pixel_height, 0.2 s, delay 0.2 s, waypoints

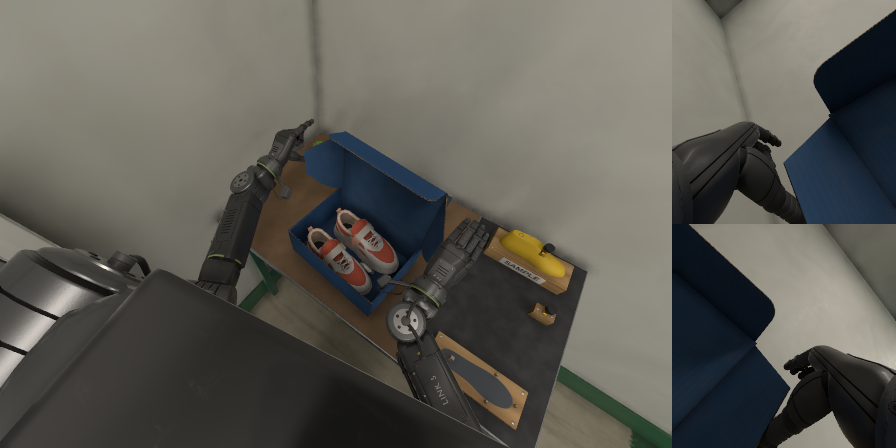R 245 498 278, 60 41 69, 27 -91 31, 81, tips 16 -11 103, 17 87 105, 3 90 105, -11 90 102, -24 88 86. L -69 499 573, 65 41 64, -11 89 -45, 61, tips 15 11 103, 13 -89 104, 5 -37 62, -8 -34 55, -18 -33 50. Base. Head 25 57. Camera 781, 0 84 54, 100 0 0

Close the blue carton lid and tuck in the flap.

R439236275499496525500t499500500i500502500m500499500r500501500l500500500 L312150280495501496501t500501500i500500500m500500500r500500499l501500499 B500501499
